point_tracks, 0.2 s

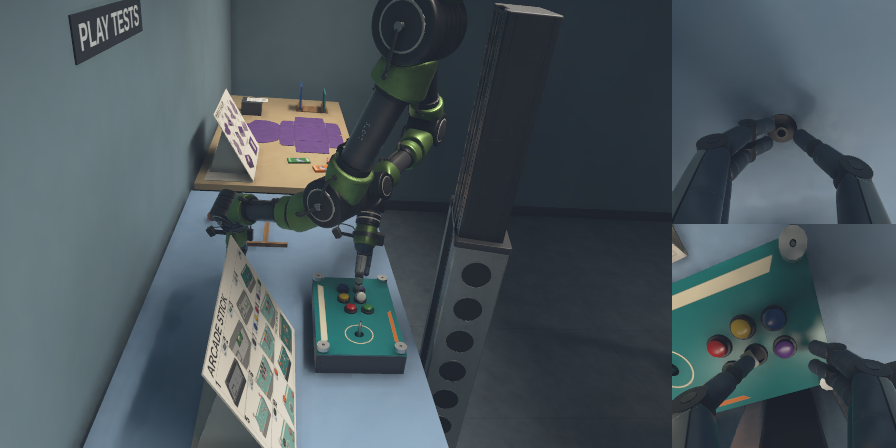R 63 135 1315, -8 89 46, 17 -44 88, 58, tips 0 -40 145, 12 34 147, -12 34 147. L -274 127 1435, -8 89 46, 16 -44 88, 20, tips 0 19 146, 12 -19 147, -12 -19 146. Base. Camera 820, 8 -88 -46
0: (364.8, 234.9, 1.261)
1: (357.7, 284.1, 1.281)
2: (361.4, 268.0, 1.350)
3: (0.000, -0.040, 0.145)
4: (0.012, 0.034, 0.147)
5: (-0.012, 0.034, 0.147)
10: (236.8, 230.9, 1.380)
11: (239.3, 264.9, 1.453)
12: (234.5, 272.4, 1.417)
13: (0.000, 0.019, 0.146)
14: (0.012, -0.019, 0.147)
15: (-0.012, -0.019, 0.146)
base: (0.000, 0.000, 0.000)

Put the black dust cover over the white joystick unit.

0: (365.5, 227.8, 1.249)
1: (358.2, 278.4, 1.267)
2: (362.3, 260.7, 1.342)
3: (0.000, -0.044, 0.146)
4: (0.012, 0.035, 0.147)
5: (-0.012, 0.035, 0.147)
10: (237.0, 233.4, 1.382)
11: (239.1, 267.7, 1.453)
12: (235.1, 274.2, 1.422)
13: (0.000, 0.017, 0.146)
14: (0.012, -0.018, 0.147)
15: (-0.012, -0.018, 0.146)
